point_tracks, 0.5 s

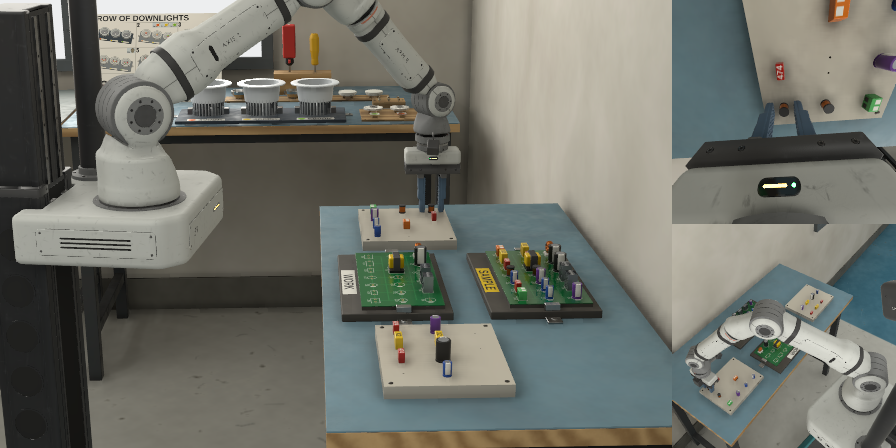R 197 -38 2315, 1 96 29, -100 2 -2, 27. Base. Camera 680, -1 -96 -29
0: (431.3, 148.1, 2.280)
1: (441.8, 204.6, 2.315)
2: (418.9, 204.9, 2.314)
base: (0.000, 0.000, 0.000)

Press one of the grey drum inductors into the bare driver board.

0: (431.3, 148.1, 2.280)
1: (435.3, 204.7, 2.315)
2: (425.5, 204.8, 2.314)
